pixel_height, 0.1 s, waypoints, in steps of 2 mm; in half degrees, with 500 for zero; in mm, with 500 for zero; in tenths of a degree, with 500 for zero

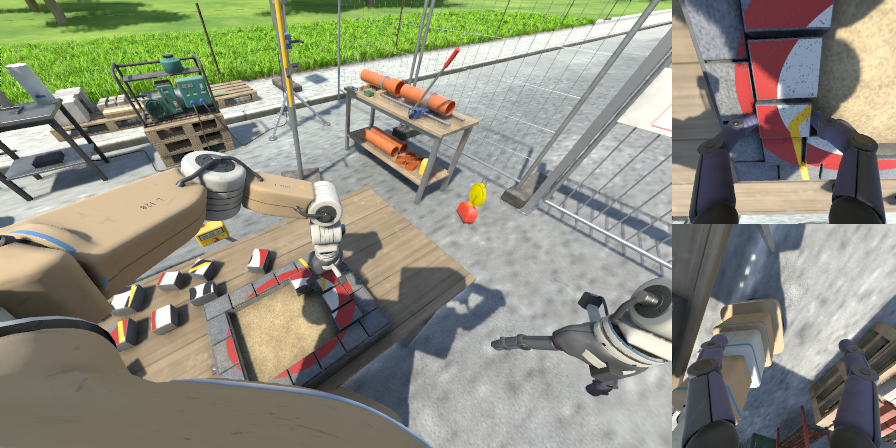R 379 477 90, 0 100 0, 88 0 -47, 126, tips 0 -74 146, 0 74 147. L -24 616 338, 0 100 0, -84 0 -54, 57, tips 0 37 146, 0 -36 147. Base. Camera 1483, 0 73 68, 100 0 0

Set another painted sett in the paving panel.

R544365503500500500500t500500500i500500500 L327280432499501499485t500488498i500519496 B500501500
